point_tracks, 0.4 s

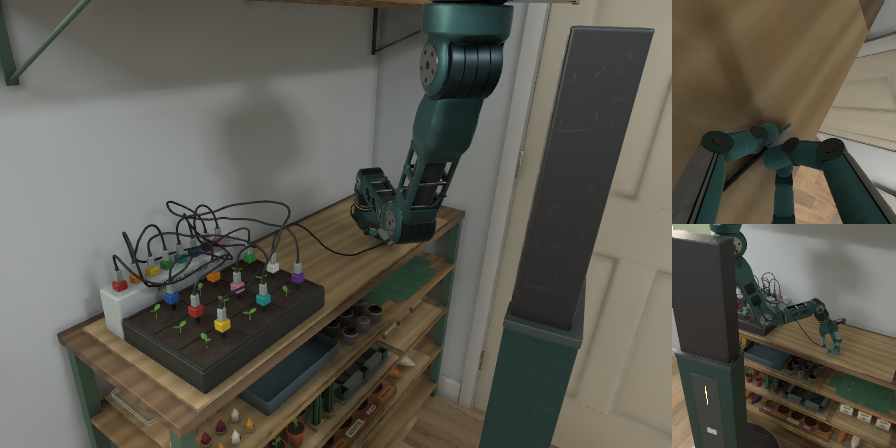R 154 36 1392, 53 58 62, 82 -18 -54, 17, tips 0 -16 152, -11 -6 132, -19 11 152. Base. Camera 1476, 3 -91 -41
0: (367.2, 210.9, 1.318)
1: (381.7, 236.1, 1.402)
2: (392.7, 234.0, 1.382)
3: (0.000, -0.016, 0.152)
4: (-0.011, -0.006, 0.132)
5: (-0.019, 0.011, 0.152)
base: (0.000, 0.000, 0.000)

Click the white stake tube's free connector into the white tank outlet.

0: (366.9, 213.4, 1.320)
1: (381.5, 238.4, 1.404)
2: (392.3, 236.4, 1.384)
3: (0.000, -0.017, 0.153)
5: (-0.020, 0.011, 0.152)
